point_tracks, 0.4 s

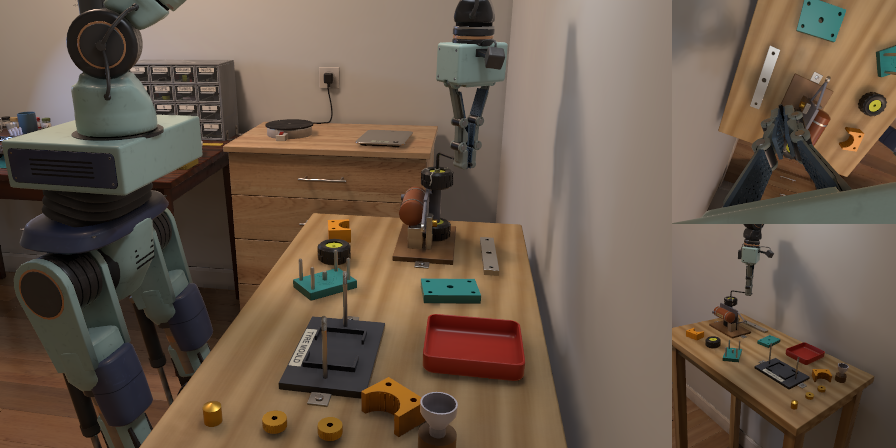R 215 -113 1032, 1 94 34, -89 16 -43, 3. Base. Camera 430, -1 -94 -34
0: (469.1, 81.9, 0.991)
1: (469.6, 154.4, 1.037)
2: (458.5, 156.0, 1.027)
base: (0.000, 0.000, 0.000)

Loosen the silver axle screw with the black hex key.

0: (481.0, 80.3, 1.013)
1: (478.8, 151.0, 1.061)
2: (473.9, 153.4, 1.046)
